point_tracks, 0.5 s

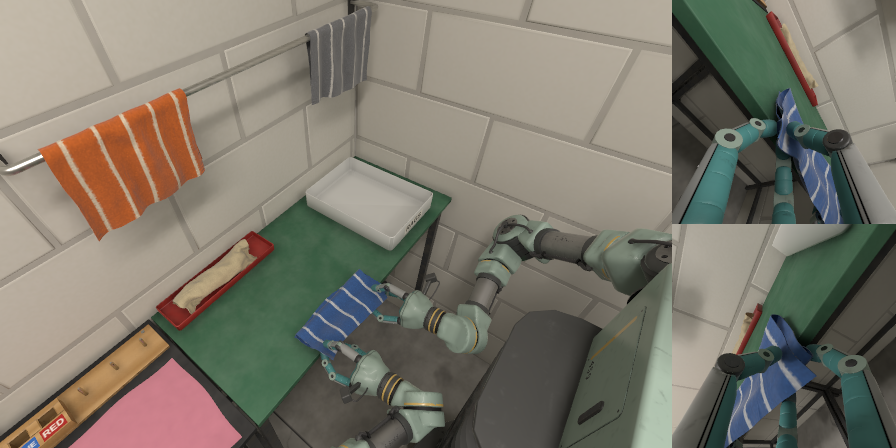R 107 178 939, -76 -29 58, 17 77 62, 35, tips 0 -11 147, 20 23 149, -26 23 150. L -14 287 832, -77 -30 57, -16 -76 -62, 11, tips 0 12 147, 14 -8 147, -10 -7 147. Base. Camera 1625, -3 -70 -72
0: (417.1, 311.1, 0.870)
1: (374.9, 284.1, 0.922)
2: (377.0, 298.0, 0.956)
3: (0.000, -0.011, 0.147)
4: (0.020, 0.023, 0.149)
5: (-0.026, 0.023, 0.150)
10: (371.8, 375.4, 0.763)
11: (327.8, 343.6, 0.822)
12: (330.1, 350.9, 0.841)
13: (0.000, 0.012, 0.147)
14: (0.014, -0.008, 0.147)
15: (-0.010, -0.007, 0.147)
base: (0.000, 0.000, 0.000)

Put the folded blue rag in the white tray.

0: (417.5, 309.6, 0.866)
1: (375.5, 284.6, 0.923)
2: (376.7, 293.5, 0.946)
3: (0.000, -0.002, 0.147)
4: (0.012, 0.007, 0.146)
5: (-0.016, 0.009, 0.147)
10: (371.9, 375.2, 0.762)
11: (328.1, 344.6, 0.824)
12: (329.6, 349.4, 0.836)
13: (0.000, 0.005, 0.145)
14: (0.003, -0.002, 0.145)
15: (-0.002, -0.001, 0.144)
